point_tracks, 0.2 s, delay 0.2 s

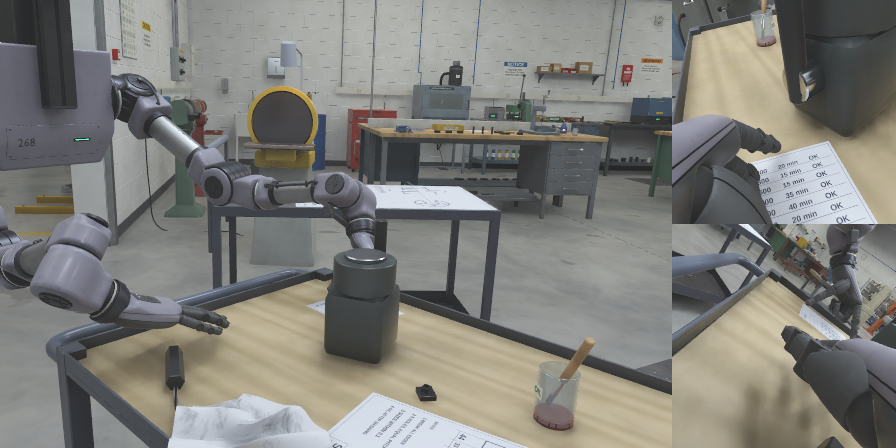R -278 215 909, 14 92 37, 74 -35 58, 28, tips 55 104 74, 30 141 100, 5 153 102, -20 145 97, -44 120 88. L 38 151 1115, -37 93 -4, -71 -25 66, 86, tips 15 19 121, 27 -120 118, 5 -44 75, -11 -40 66, -27 -38 60. Base. Camera 1267, 3 -97 -23
0: (145.7, 290.6, 0.864)
1: (151.3, 361.8, 0.895)
2: (178.3, 347.5, 0.923)
3: (0.055, 0.104, 0.074)
4: (0.030, 0.141, 0.100)
5: (0.005, 0.153, 0.102)
6: (-0.020, 0.145, 0.097)
7: (-0.044, 0.120, 0.088)
10: (375.5, 242.8, 1.120)
11: (335.0, 289.8, 1.150)
12: (373.7, 307.7, 1.080)
13: (0.015, 0.019, 0.121)
14: (0.027, -0.120, 0.118)
15: (0.005, -0.044, 0.075)
16: (-0.011, -0.040, 0.066)
17: (-0.027, -0.038, 0.060)
base: (0.000, 0.000, 0.000)

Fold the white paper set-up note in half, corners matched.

0: (145.6, 290.6, 0.864)
1: (151.2, 361.8, 0.895)
2: (178.3, 347.4, 0.923)
4: (0.030, 0.143, 0.097)
7: (-0.045, 0.122, 0.085)
10: (375.5, 245.9, 1.120)
11: (335.3, 293.1, 1.149)
12: (374.0, 310.9, 1.080)
13: (0.016, 0.019, 0.120)
14: (0.028, -0.120, 0.118)
15: (0.005, -0.043, 0.075)
